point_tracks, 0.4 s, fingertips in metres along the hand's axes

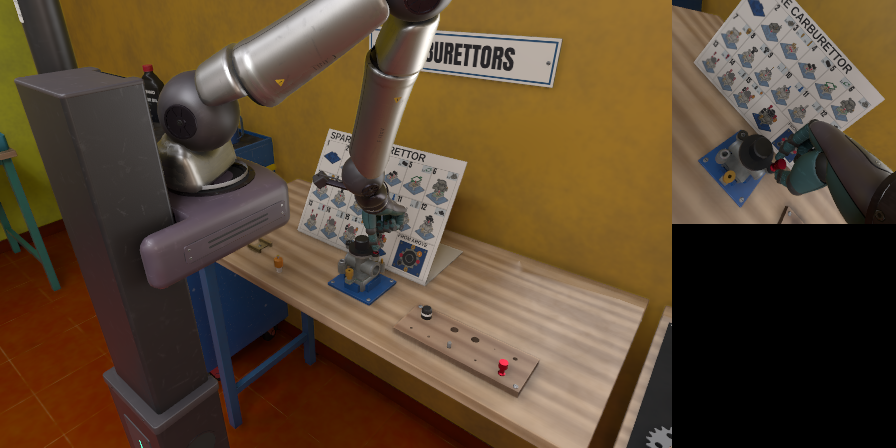R 89 40 1007, 2 87 49, 43 -45 78, 2, tips 11 33 124, 21 57 126, 7 45 69, -10 42 62, -22 41 56. Base. Camera 657, -2 -87 -48
0: (376.5, 191.3, 0.948)
1: (373.6, 243.6, 0.998)
2: (377.3, 238.7, 1.015)
3 thumb: (0.011, 0.033, 0.124)
4 index: (0.021, 0.057, 0.126)
5 middle: (0.007, 0.045, 0.069)
6 ring: (-0.010, 0.042, 0.062)
7 little: (-0.022, 0.041, 0.056)
base: (0.000, 0.000, 0.000)

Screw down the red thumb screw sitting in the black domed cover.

0: (376.4, 191.5, 0.948)
1: (373.4, 243.8, 0.998)
2: (377.2, 238.8, 1.016)
3 thumb: (0.016, 0.031, 0.124)
4 index: (0.016, 0.058, 0.126)
7 little: (-0.021, 0.041, 0.056)
